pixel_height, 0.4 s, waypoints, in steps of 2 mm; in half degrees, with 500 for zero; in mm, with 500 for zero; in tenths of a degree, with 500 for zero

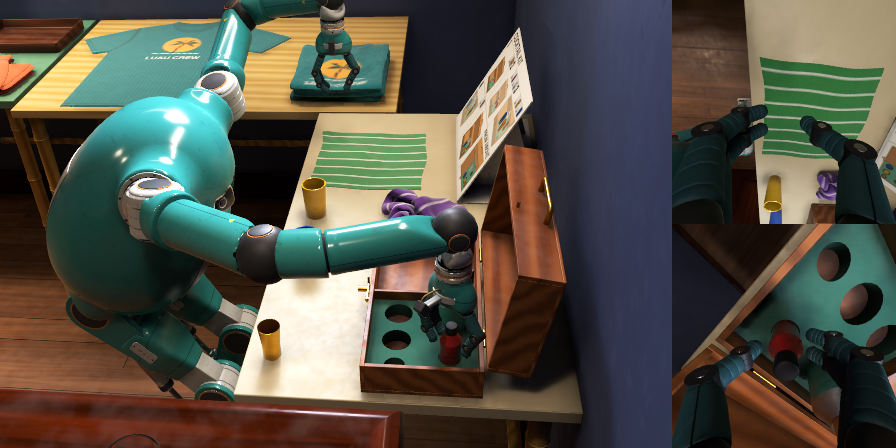R 144 947 988, 1 100 1, -67 0 74, 48, tips 0 -33 145, 12 32 146, -12 32 147. L -49 853 1838, 0 100 0, 99 0 -12, 35, tips 0 27 145, 12 -26 146, -12 -26 146. Base. Camera 1825, -3 57 82, 100 6 0

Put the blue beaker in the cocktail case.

R444307472500499500519t500488500i500512500m500512500 L335084486500500500501t500500500i500500500m500500500
